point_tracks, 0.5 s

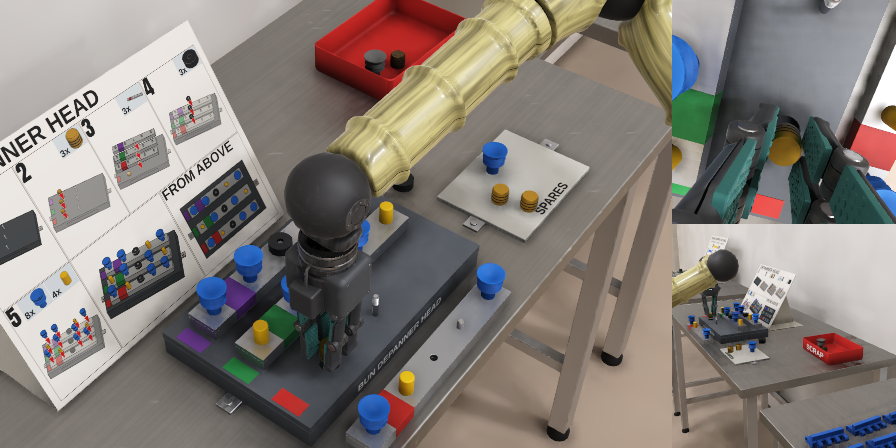R -8 135 1205, 0 71 70, 80 42 -43, 20. Base. Camera 1871, 0 -71 -70
0: (327.3, 269.8, 1.120)
1: (314.1, 332.0, 1.213)
2: (341.9, 348.4, 1.196)
base: (0.000, 0.000, 0.000)

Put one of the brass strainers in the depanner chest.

0: (326.1, 280.6, 1.133)
1: (316.5, 343.3, 1.224)
2: (337.2, 355.6, 1.211)
